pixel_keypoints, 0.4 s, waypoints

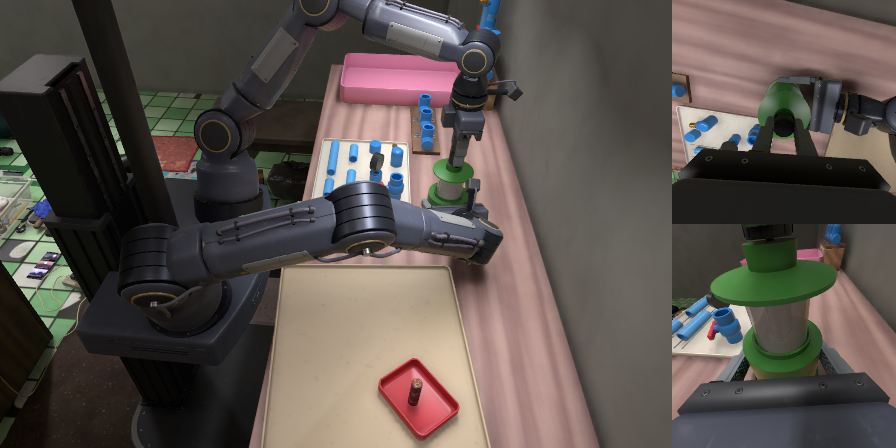R 254 -48 1108, -7 -36 93, 100 -5 5, 89. L 256 -144 1015, 0 73 68, 0 68 -73, 27. Base. Camera 1587, 0 -73 -68

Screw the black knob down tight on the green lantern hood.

R624497502587471502629468502 L630321500622410494616385505 B500500500
